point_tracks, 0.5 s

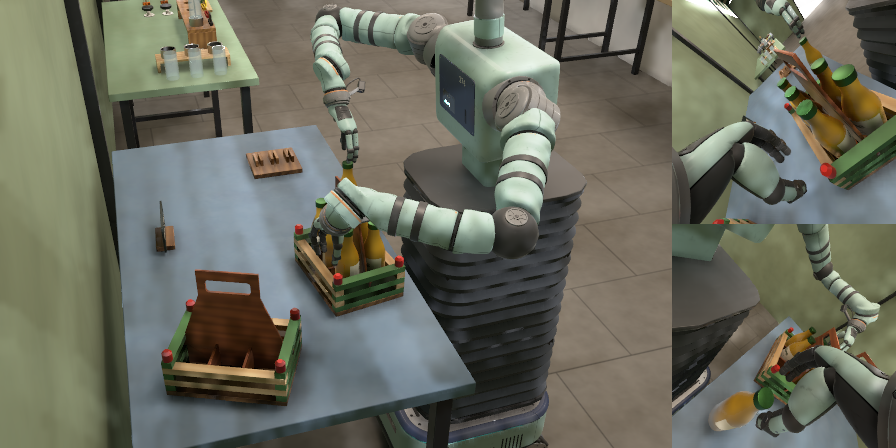R 30 -174 1786, 1 84 54, 28 52 -81, 54, tips 13 6 104, 18 72 105, 4 72 105. L -16 61 1486, 1 84 55, 53 46 -71, 35, tips 13 -15 104, 18 -64 105, 3 -63 105. Base. Camera 1019, -1 -84 -54
0: (347.3, 105.3, 1.721)
1: (342.8, 144.6, 1.816)
2: (351.7, 158.1, 1.756)
3: (0.013, 0.006, 0.104)
4: (0.018, 0.072, 0.105)
5: (0.004, 0.072, 0.105)
10: (326.5, 202.8, 1.420)
11: (334.5, 260.3, 1.466)
12: (320.1, 246.8, 1.506)
13: (0.013, -0.015, 0.104)
14: (0.018, -0.064, 0.105)
15: (0.003, -0.063, 0.105)
base: (0.000, 0.000, 0.000)

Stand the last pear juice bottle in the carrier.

0: (346.6, 119.9, 1.740)
1: (343.9, 160.5, 1.824)
2: (349.1, 168.8, 1.788)
3: (0.013, 0.022, 0.105)
4: (0.018, 0.056, 0.106)
5: (0.004, 0.056, 0.105)
10: (326.5, 202.7, 1.420)
11: (334.5, 260.3, 1.466)
12: (320.1, 246.7, 1.506)
